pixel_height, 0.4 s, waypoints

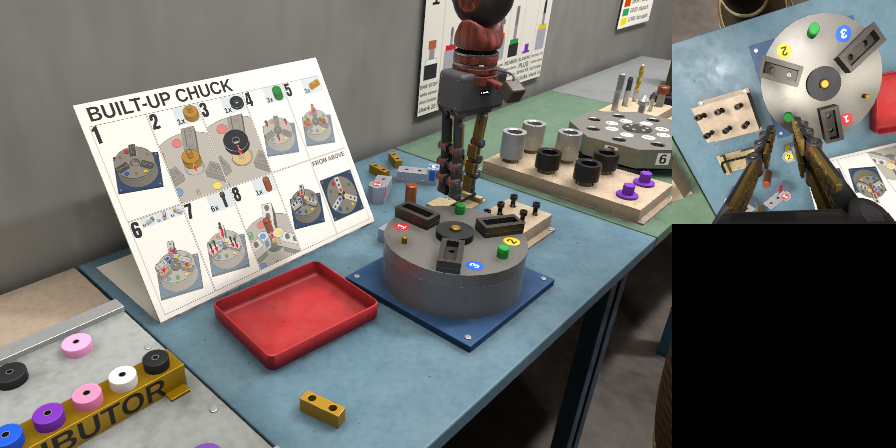R 201 375 851, -1 100 0, -85 -1 -53, 28. Camera 507, 0 47 88, 100 -1 0

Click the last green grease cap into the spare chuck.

R416148132499492507502
